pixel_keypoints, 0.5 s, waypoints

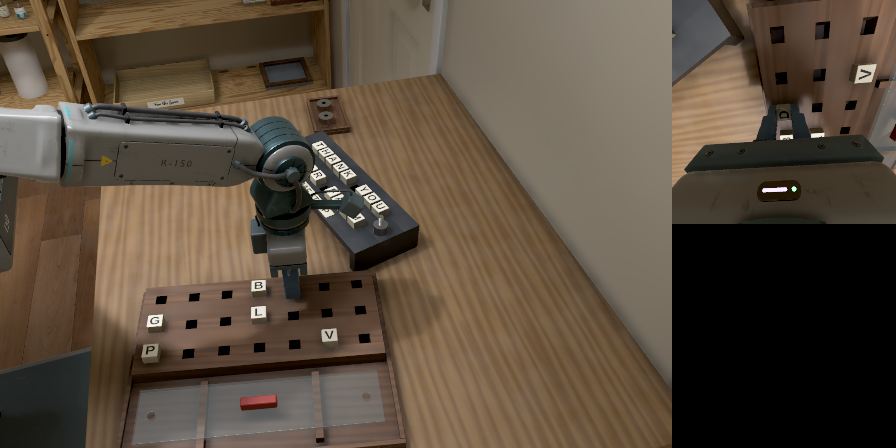R -62 82 880, 2 73 68, 9 68 -73, 19. Camera 697, -2 -73 -68

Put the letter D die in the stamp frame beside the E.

R445407482454501479452522487
